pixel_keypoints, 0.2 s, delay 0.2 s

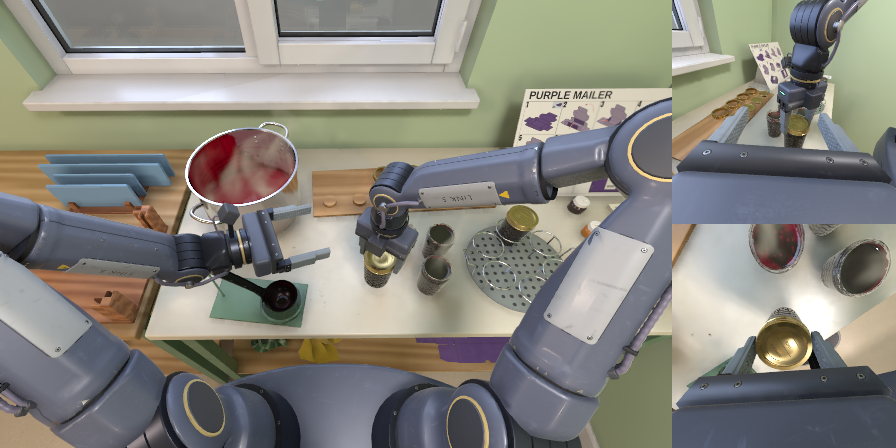R 97 74 704, 0 58 81, 82 47 -34, 73. L -42 13 606, 92 -21 33, 36 76 -54, 96. Base. Head 0 54. Camera 755, 0 -58 -82

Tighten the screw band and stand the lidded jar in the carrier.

R545471418518528404559522457 L413530500487546500467475500 B500500500 E501500
